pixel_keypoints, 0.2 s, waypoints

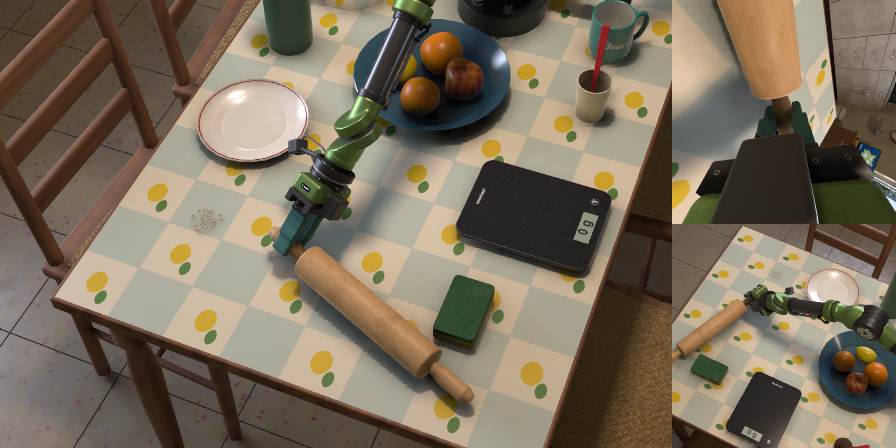R -74 33 1730, -49 82 29, -52 -1 -85, 24. Camera 2180, -5 -61 -79

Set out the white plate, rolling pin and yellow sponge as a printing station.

R489425498458513501450513514
